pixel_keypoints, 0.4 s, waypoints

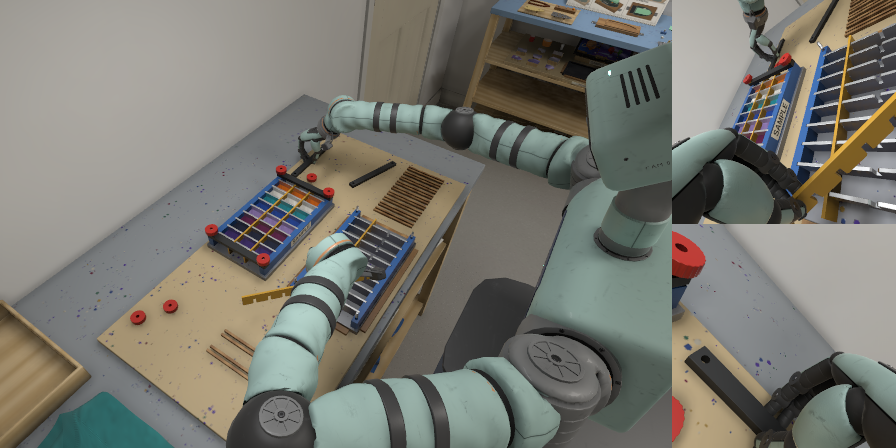R -76 -188 1200, -5 68 73, -84 -42 34, 12, tips 14 25 105, 21 50 106, 6 50 105. L -32 112 818, -8 70 71, 32 69 -64, 0, tips 12 -34 104, 19 -45 105, 5 -46 105. Base. Camera 784, 5 -68 -73

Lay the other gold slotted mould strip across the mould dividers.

R473348502475403503470400500t501509498i499495499m500496499 L524485565521552558513541556t502486494i498508497m499506497 B500500500
